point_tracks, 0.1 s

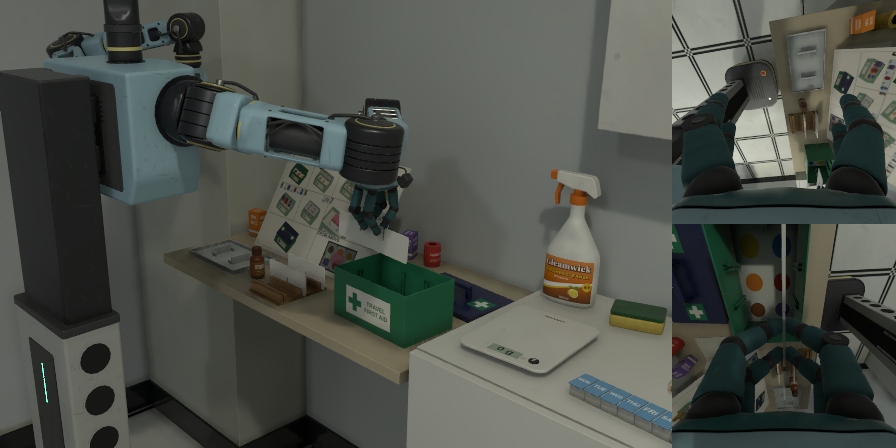R 74 3 1495, -6 95 31, -76 16 -63, 0, tips 19 -6 130, 19 6 131, -19 6 130, -19 -6 130. L -337 -233 1755, 0 95 30, 84 -17 52, 112, tips 19 66 131, 19 -66 131, -19 -66 131, -19 66 131. Base. Camera 669, 0 -95 -31
0: (376.5, 166.4, 1.458)
1: (375.6, 223.9, 1.502)
2: (368.3, 225.5, 1.489)
3: (0.019, -0.006, 0.130)
4: (0.019, 0.006, 0.131)
5: (-0.019, 0.006, 0.130)
6: (-0.019, -0.006, 0.130)
10: (188.1, 71.9, 1.719)
11: (217.1, 120.9, 1.789)
12: (164.6, 126.6, 1.721)
13: (0.019, 0.066, 0.131)
14: (0.019, -0.066, 0.131)
15: (-0.019, -0.066, 0.131)
16: (-0.019, 0.066, 0.131)
base: (0.000, 0.000, 0.000)

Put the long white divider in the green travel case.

0: (394.5, 178.8, 1.450)
1: (395.2, 236.0, 1.495)
2: (387.9, 238.0, 1.482)
3: (0.019, 0.021, 0.111)
4: (0.019, -0.034, 0.095)
5: (-0.019, -0.033, 0.097)
6: (-0.019, 0.033, 0.097)
10: (188.1, 71.8, 1.718)
11: (217.1, 120.9, 1.789)
12: (164.5, 126.6, 1.720)
